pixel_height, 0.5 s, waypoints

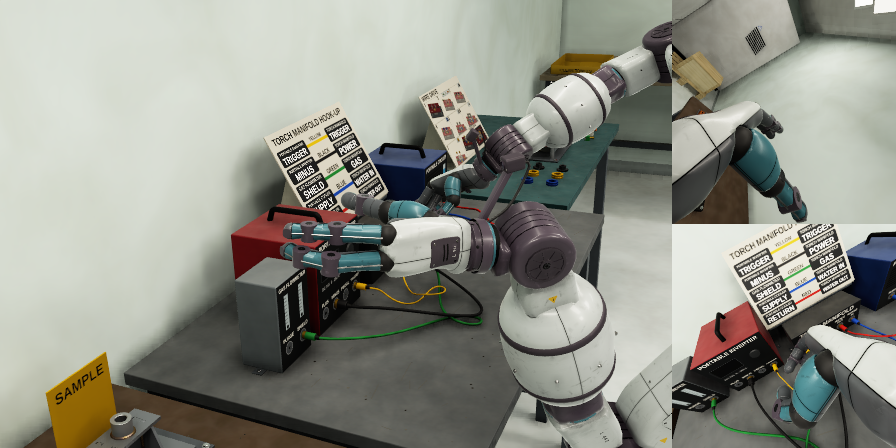R 178 663 1709, -55 66 -52, -47 27 84, 13, tips 24 34 133, 26 82 136, 9 54 93. L -25 333 880, -89 -10 45, 45 2 89, 119, tips 21 14 152, 30 -130 154, 6 -130 154. Base. Camera 881, -2 36 93, 100 4 0

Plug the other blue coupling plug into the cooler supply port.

done
